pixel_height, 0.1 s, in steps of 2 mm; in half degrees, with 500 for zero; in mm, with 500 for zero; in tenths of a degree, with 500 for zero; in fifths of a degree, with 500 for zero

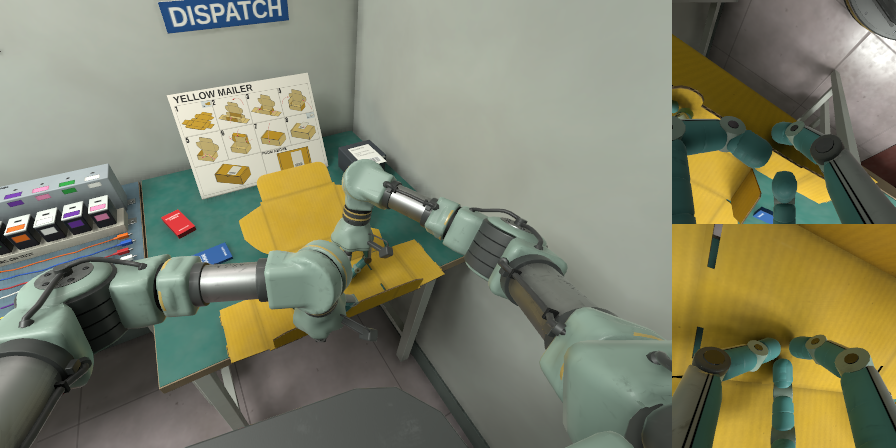R 23 610 467, -13 97 -22, -95 -18 -24, 11, tips 0 -12 146, 12 7 147, -13 6 147. L -27 569 312, -1 97 24, 0 24 -97, 12, tips 0 -3 145, 17 -9 108, -17 -9 108. Base. Head -18 44. Camera 1430, 0 69 72, 100 0 0

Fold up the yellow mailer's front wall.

R345277404499500500515t500482507i500500500m495502502 L306346423509539520499t500502501i500500500m500500500 B500500500
